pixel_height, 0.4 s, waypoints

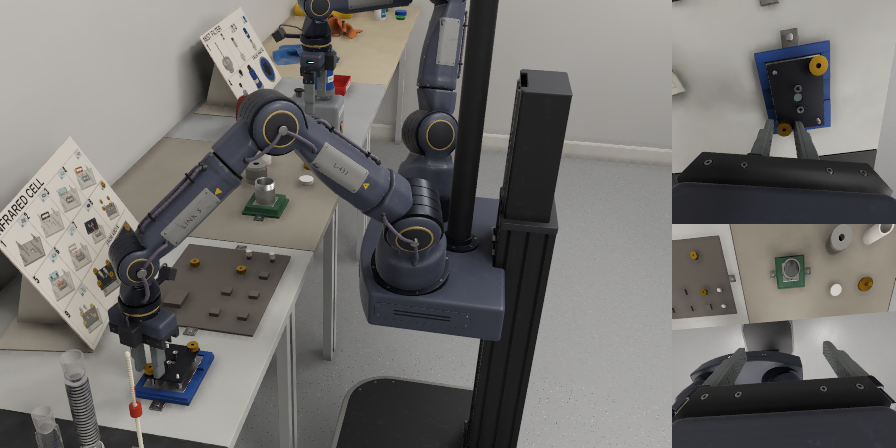R -39 586 1602, 0 100 0, 20 0 98, 110. L -317 854 982, 0 100 0, 90 0 -43, 29. Base. Camera 900, 1 50 87, 100 -1 0

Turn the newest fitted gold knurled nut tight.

R315099314500500500500 L149366046500394500500 B500500500
